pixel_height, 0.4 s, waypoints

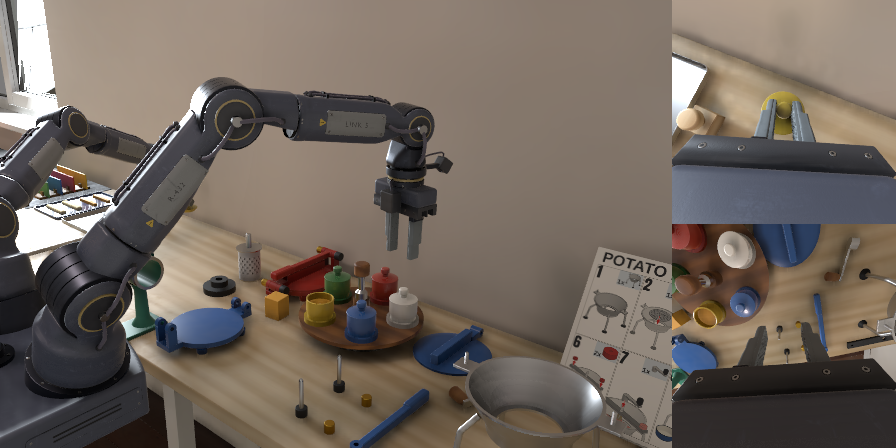R 124 425 1057, 0 100 -1, 63 0 -78, 42. L -448 587 1827, 26 77 59, 91 0 -40, 18. Base. Camera 687, 0 34 94, 100 -1 0

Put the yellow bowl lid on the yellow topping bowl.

R401247262500500500500 L198192156500513500492 B500500500
